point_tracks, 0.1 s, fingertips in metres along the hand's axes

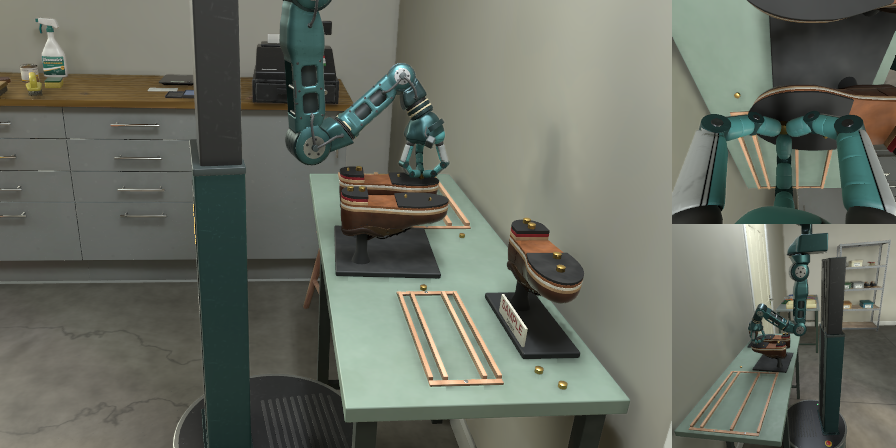R 210 -118 1546, -1 90 45, -87 -23 43, 9, tips 0 -13 136, 11 6 136, -12 7 137. Base. Camera 657, 3 -92 -39
0: (423.6, 128.5, 1.492)
1: (425.5, 176.4, 1.540)
2: (414.5, 174.2, 1.552)
3 thumb: (0.000, -0.013, 0.136)
4 index: (0.011, 0.006, 0.136)
5 middle: (-0.012, 0.007, 0.137)
base: (0.000, 0.000, 0.000)

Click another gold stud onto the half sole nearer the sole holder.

0: (423.5, 129.2, 1.494)
1: (425.7, 177.1, 1.541)
2: (414.3, 174.8, 1.554)
3 thumb: (0.000, 0.008, 0.117)
4 index: (-0.013, -0.008, 0.112)
5 middle: (0.015, -0.008, 0.108)
